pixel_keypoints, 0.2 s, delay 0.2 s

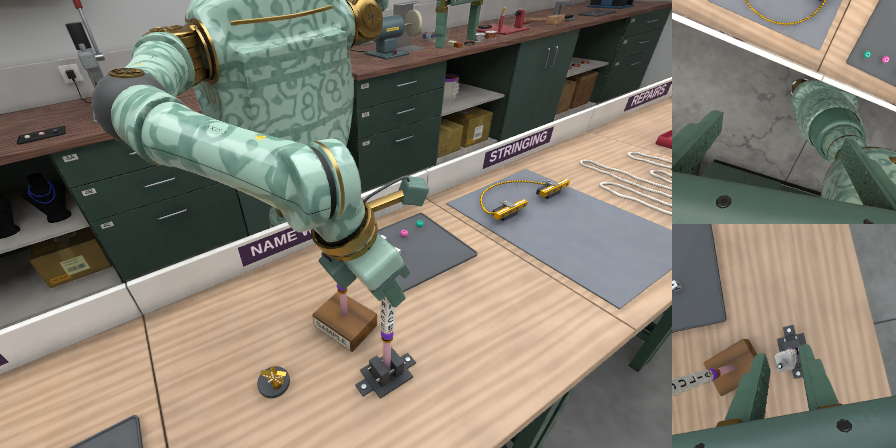R 68 85 484, 42 58 69, 50 48 -72, 29. L 288 -445 868, 7 81 59, -77 41 -48, 110. Base. Camera 564, -7 -81 -59

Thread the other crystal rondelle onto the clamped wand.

R526500503548561503571593504 L625138500 B500500500
